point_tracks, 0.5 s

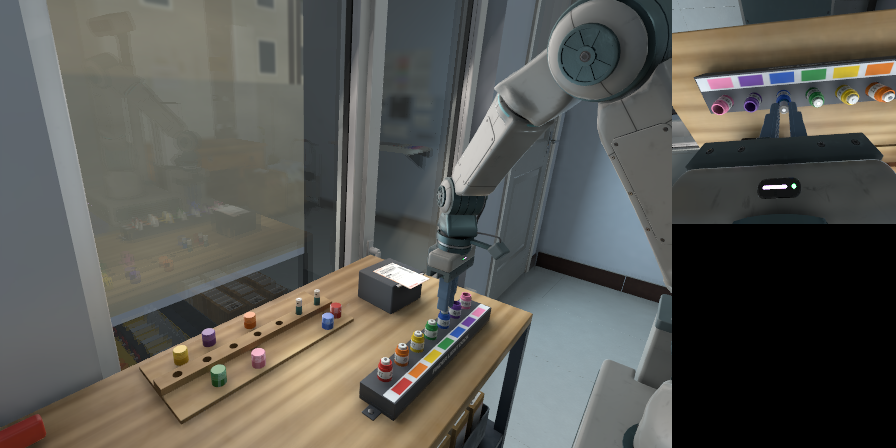R 223 160 764, -3 94 33, -67 22 -71, 13. Base. Camera 485, 2 -94 -33
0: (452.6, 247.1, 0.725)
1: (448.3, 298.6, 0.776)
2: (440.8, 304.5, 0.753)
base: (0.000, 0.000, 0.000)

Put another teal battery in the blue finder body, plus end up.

0: (452.4, 252.0, 0.728)
1: (447.6, 303.4, 0.777)
2: (441.3, 308.5, 0.757)
